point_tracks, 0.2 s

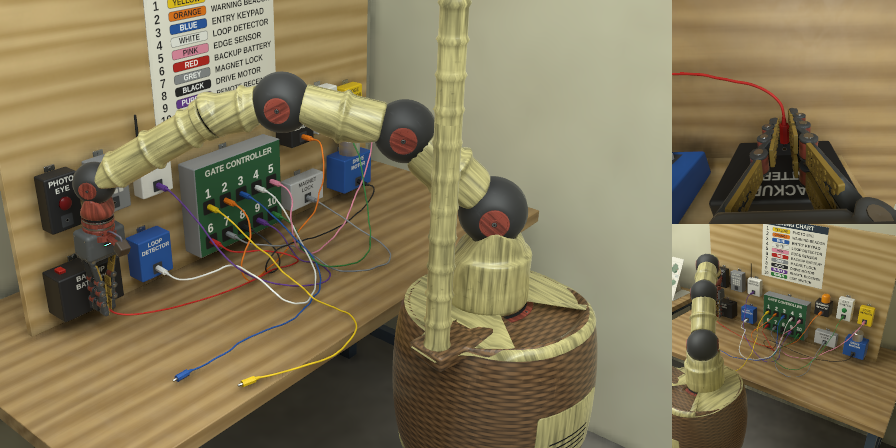R -485 164 1738, -5 88 47, -64 33 -69, 12. Base. Camera 1733, 0 -90 -43
0: (100.0, 251.6, 1.682)
1: (110.9, 298.0, 1.749)
2: (98.1, 304.0, 1.727)
base: (0.000, 0.000, 0.000)

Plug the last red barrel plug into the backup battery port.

0: (98.5, 250.9, 1.685)
1: (107.0, 298.3, 1.748)
2: (99.0, 302.1, 1.734)
